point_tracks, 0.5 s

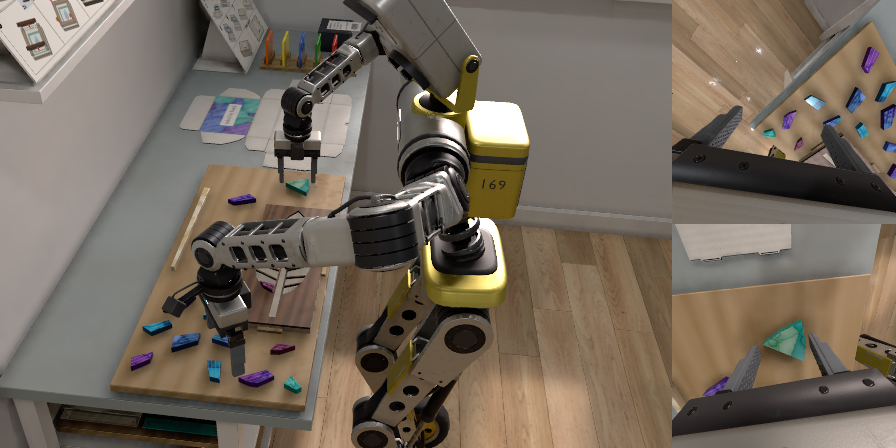R -96 -117 1886, -3 80 60, 100 1 4, 67. L -185 201 1263, -3 80 60, -45 -54 71, 110. Base. Camera 1097, 3 -80 -60
0: (296.5, 134.5, 1.814)
1: (279.1, 176.1, 1.885)
2: (314.0, 176.5, 1.888)
10: (219.9, 289.3, 1.192)
11: (211.3, 318.6, 1.309)
12: (238.1, 369.7, 1.217)
base: (0.000, 0.000, 0.000)

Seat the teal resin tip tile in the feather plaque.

0: (296.7, 139.5, 1.821)
1: (279.4, 180.8, 1.892)
2: (314.1, 181.2, 1.895)
